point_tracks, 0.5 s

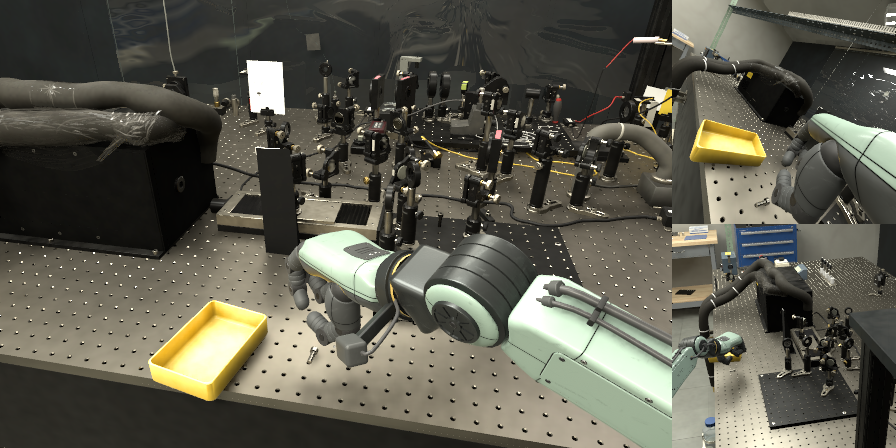R -34 111 586, -32 64 70, -48 -75 46, 0, tips 22 42 128, 24 70 130, 8 53 85, -13 48 77. Camera 438, 0 -88 -48
0: (339.1, 255.5, 0.502)
1: (310.7, 320.5, 0.581)
2: (303.2, 306.7, 0.590)
3: (0.022, 0.042, 0.128)
4: (0.024, 0.070, 0.130)
5: (0.008, 0.053, 0.085)
6: (-0.013, 0.048, 0.077)

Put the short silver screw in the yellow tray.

0: (330.4, 244.3, 0.517)
1: (317.3, 323.9, 0.583)
2: (301.2, 310.1, 0.594)
3: (0.022, 0.037, 0.129)
4: (0.023, 0.075, 0.130)
5: (0.008, 0.052, 0.090)
6: (-0.013, 0.048, 0.080)
